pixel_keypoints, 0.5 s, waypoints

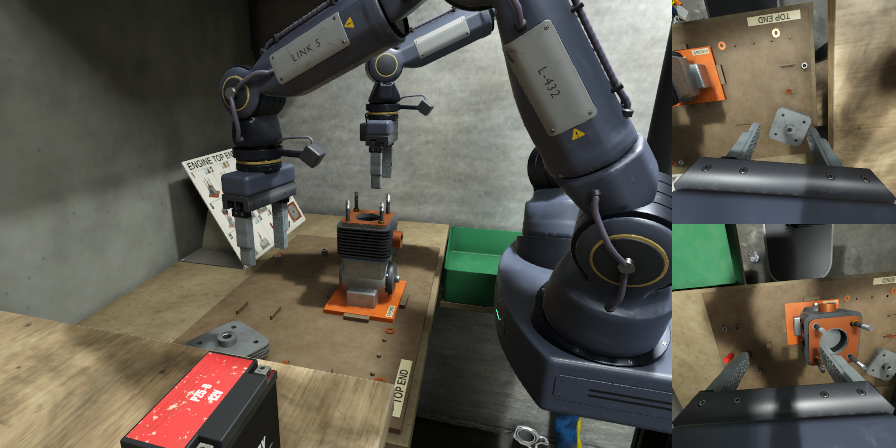R 97 -99 914, 2 95 30, -29 29 -91, 102. L -106 37 643, 2 95 31, -49 28 -83, 67. Base. Camera 1242, -1 -95 -31

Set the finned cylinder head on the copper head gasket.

R561336622564406611555420625 L382520575353648562422604580 B500500500
